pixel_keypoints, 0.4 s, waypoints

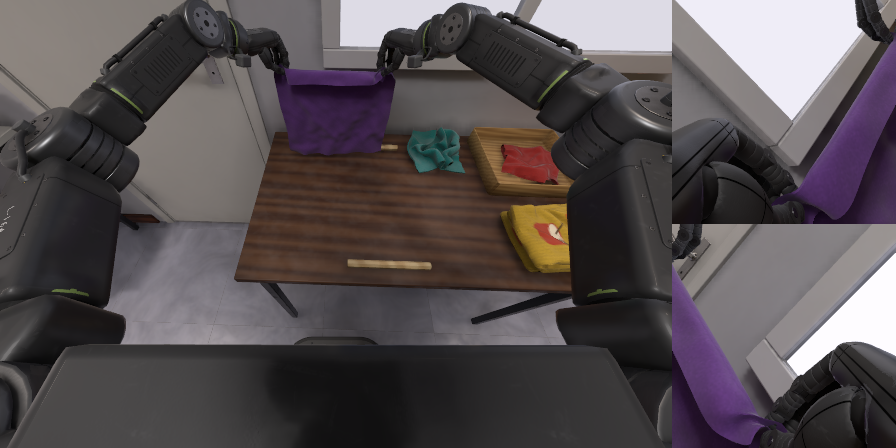R 116 -385 558, -26 17 95, -53 -85 1, 0, tips 13 32 103, 17 44 105, 4 45 105, -11 39 102, -23 40 92. L -133 -384 558, 28 19 94, -57 82 0, 0, tips 13 -36 103, 17 -47 105, 3 -44 104, -11 -41 103, -23 -42 92. Base. Head 0 58. Camera 1335, 0 -53 -85

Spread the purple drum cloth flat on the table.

R573194500547274500543264500t502515494i499490496m500495498r500500500 L416193501444274501448264501t501487494i500510496m500504498r500500500l500500500 B500500500 E500500
